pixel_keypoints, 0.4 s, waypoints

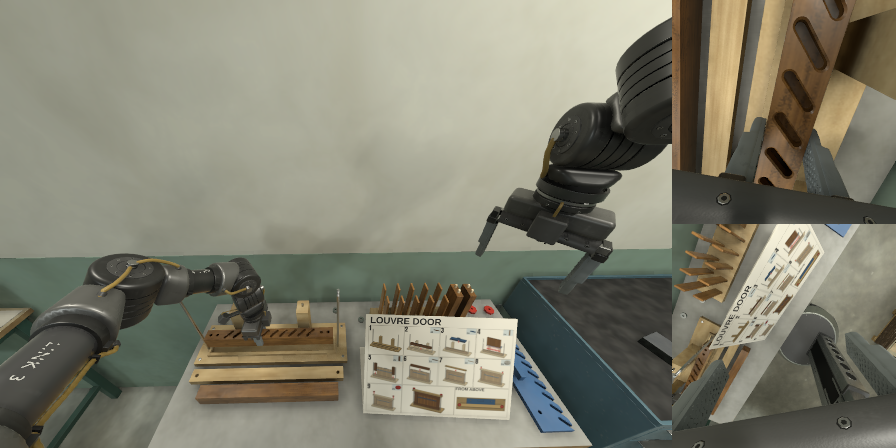R 313 70 380, 0 83 56, 71 40 -59, 110. L -250 374 750, 0 83 56, -3 -56 83, 34. Base. Camera 835, 0 -83 -56

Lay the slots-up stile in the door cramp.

R722467498 L418633509426661491425669528
